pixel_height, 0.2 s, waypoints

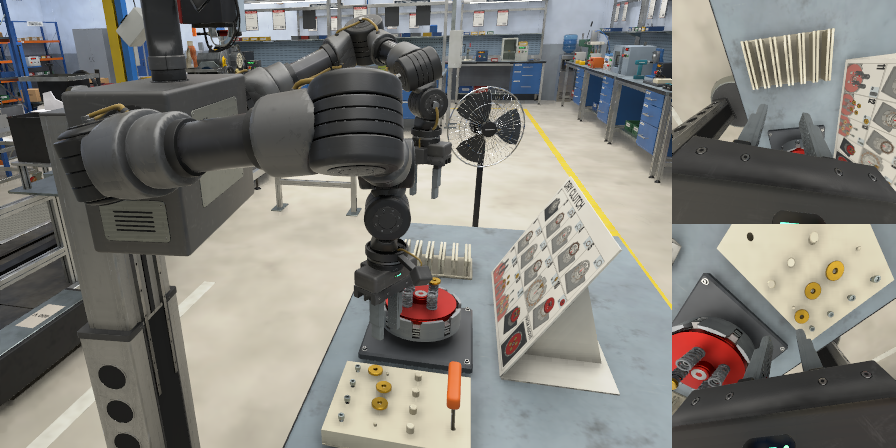R 75 468 725, 0 100 0, -70 0 -71, 33. L 203 353 1128, 0 100 0, 83 0 -56, 46. Base. Camera 575, -1 36 93, 100 2 0

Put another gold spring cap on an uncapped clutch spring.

R376342090500500500500 L423190222 B500500500
